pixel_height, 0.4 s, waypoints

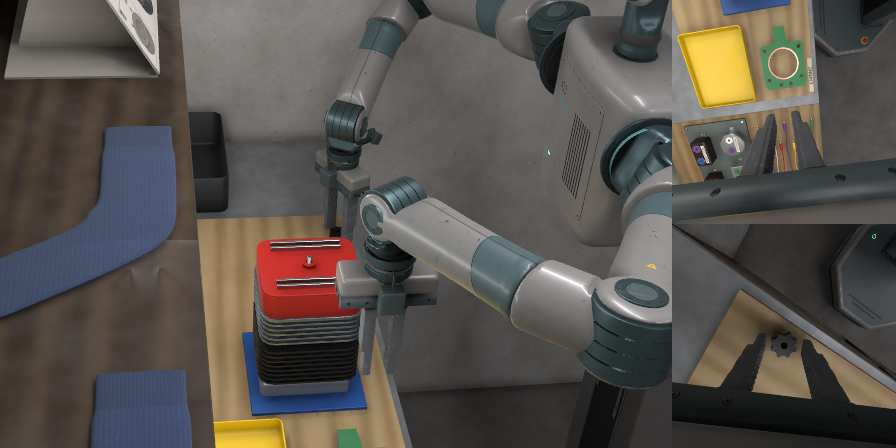R 91 1357 1881, 1 100 0, 56 0 -83, 50. L 125 1054 1152, 0 100 0, 99 0 15, 22. Base. Camera 1394, 4 58 81, 100 -6 0

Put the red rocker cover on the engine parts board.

R335204149500507500500 L377361340500500500500 B500500500
